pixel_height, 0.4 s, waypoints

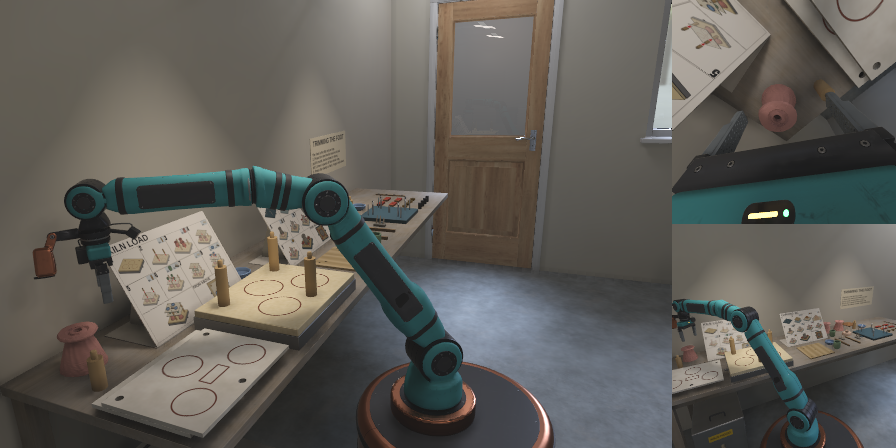R -574 448 1063, 0 100 0, 52 0 -85, 110. Base. Camera 648, -1 27 96, 100 3 0

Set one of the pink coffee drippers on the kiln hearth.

R074309151500488500500
